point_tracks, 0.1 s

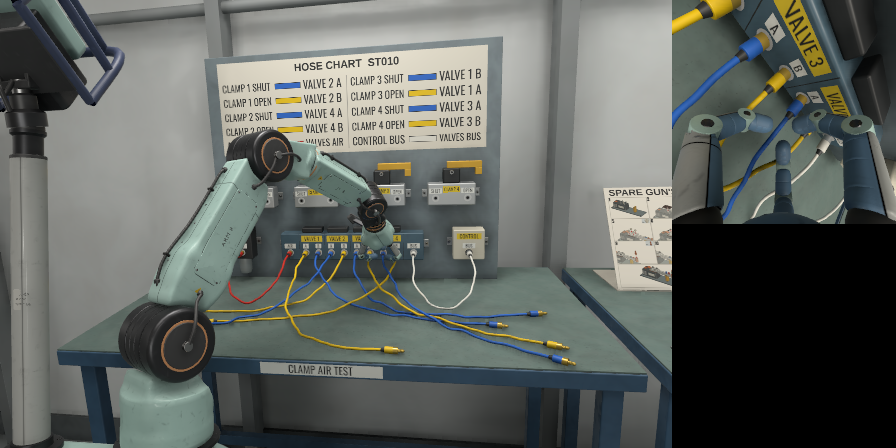R 135 90 1365, 21 59 78, 92 -39 5, 25, tips 0 -22 132, 16 9 133, -19 10 132. Base. Camera 463, -4 -98 -19
0: (375.6, 229.8, 1.271)
1: (374.3, 256.8, 1.363)
2: (388.5, 250.7, 1.366)
3: (0.000, -0.022, 0.132)
4: (0.016, 0.009, 0.133)
5: (-0.019, 0.010, 0.132)
base: (0.000, 0.000, 0.000)

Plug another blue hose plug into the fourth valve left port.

0: (374.9, 223.0, 1.247)
1: (373.1, 251.1, 1.340)
2: (388.8, 244.4, 1.342)
3: (0.000, -0.024, 0.133)
4: (0.017, 0.010, 0.133)
5: (-0.020, 0.010, 0.133)
